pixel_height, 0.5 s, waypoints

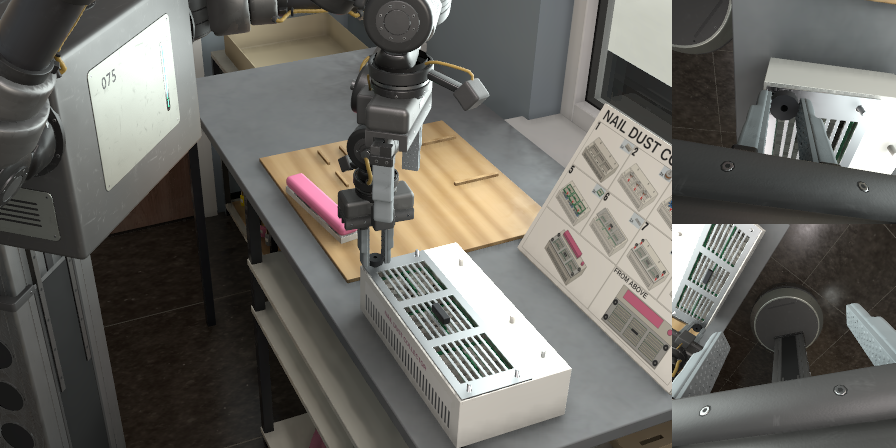R 63 554 942, 0 100 0, -31 0 -95, 110. L 51 873 1259, 0 100 0, 96 0 28, 24. Base. Camera 988, -1 54 84, 100 1 0

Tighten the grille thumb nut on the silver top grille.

R397183434 L375255115500627500490 B500500500
